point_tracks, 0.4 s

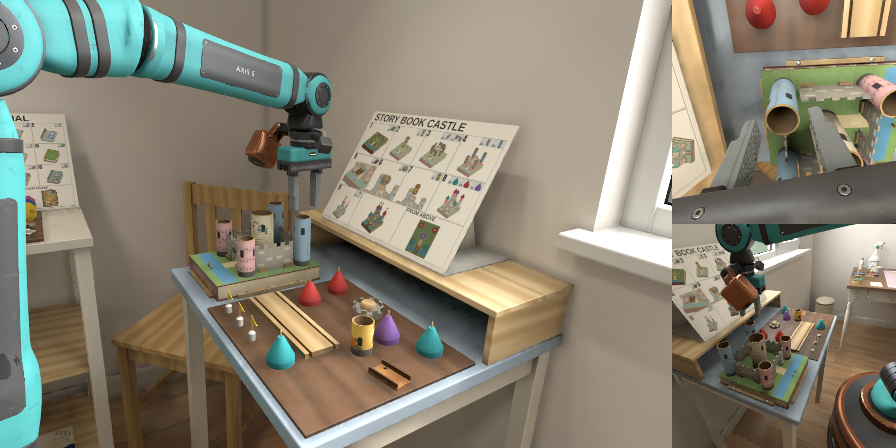R -68 -46 962, -4 96 29, -73 17 -67, 45. Camera 415, 4 -96 -29
0: (304.2, 145.2, 0.927)
1: (314.7, 199.4, 0.983)
2: (291.4, 203.7, 0.940)

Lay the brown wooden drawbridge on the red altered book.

0: (323.0, 142.3, 0.829)
1: (333.5, 202.6, 0.886)
2: (308.4, 207.6, 0.842)
